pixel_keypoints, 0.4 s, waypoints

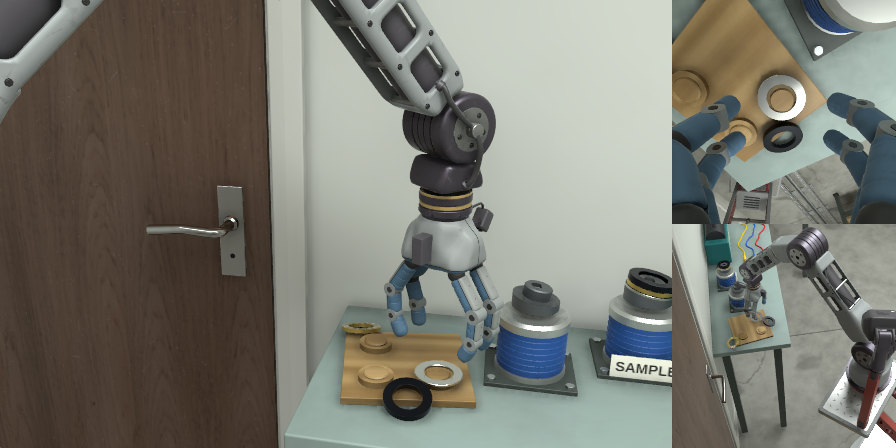R 126 129 841, 2 94 33, 73 21 -64, 73, tips 18 -45 147, 18 45 147, -18 45 147, -18 -45 147. Base. Camera 471, 0 -95 -32

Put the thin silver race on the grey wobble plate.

R606531504570651505637689502t500500500i500500500m500501500r500500500 B500500500
